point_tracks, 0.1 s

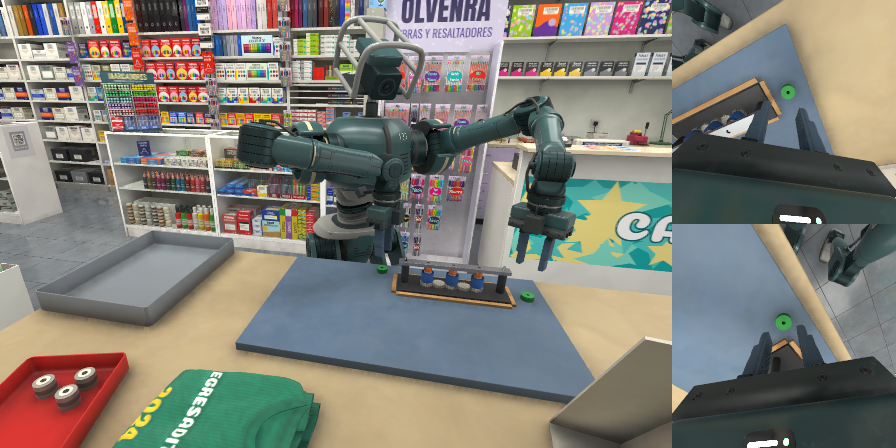R 121 64 892, -1 94 34, 57 -28 77, 36. L 430 82 766, -1 94 35, 64 28 -72, 36. Base. Camera 454, 1 -94 -35
0: (385.0, 202.9, 0.851)
1: (377.3, 251.6, 0.870)
2: (387.3, 244.3, 0.914)
10: (542.3, 208.3, 0.724)
11: (544.0, 264.8, 0.746)
12: (517.6, 255.8, 0.786)
base: (0.000, 0.000, 0.000)

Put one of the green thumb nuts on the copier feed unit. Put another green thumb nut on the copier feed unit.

0: (385.0, 202.9, 0.851)
1: (377.3, 251.6, 0.870)
2: (387.3, 244.4, 0.913)
10: (543.3, 217.5, 0.730)
11: (545.1, 273.1, 0.753)
12: (518.5, 264.1, 0.792)
